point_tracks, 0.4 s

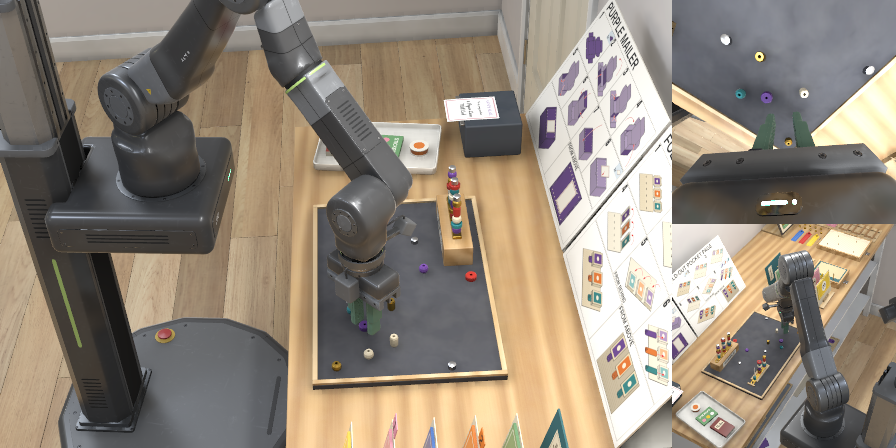R 46 151 1663, 6 76 64, 70 43 -57, 25. Camera 1244, -6 -77 -64
0: (361.4, 262.7, 1.586)
1: (354.4, 312.7, 1.676)
2: (375.0, 326.4, 1.650)

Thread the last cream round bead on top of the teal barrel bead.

0: (363.4, 279.6, 1.570)
1: (356.4, 329.6, 1.659)
2: (377.3, 343.6, 1.634)
